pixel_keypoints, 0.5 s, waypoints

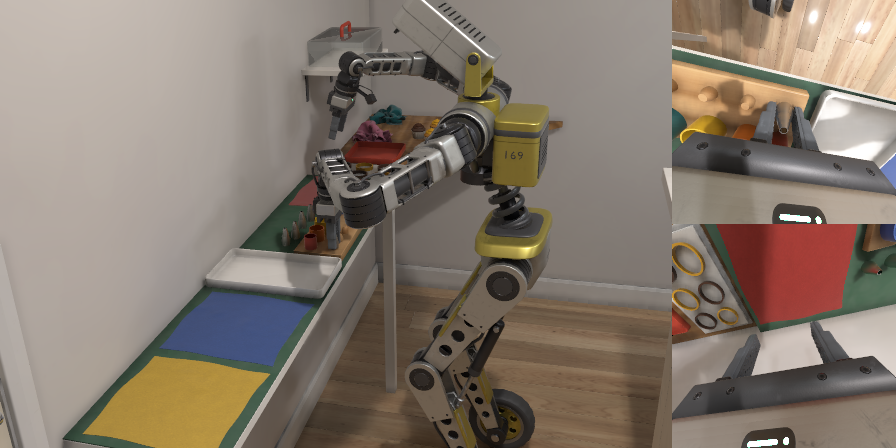R 2 -277 2309, -21 86 46, -28 40 -87, 71. L -5 43 1928, 5 91 40, -28 40 -87, 23. Base. Camera 856, -4 -91 -40

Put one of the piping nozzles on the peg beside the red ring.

R508304500504354500495367500 L495461501495534499501520503
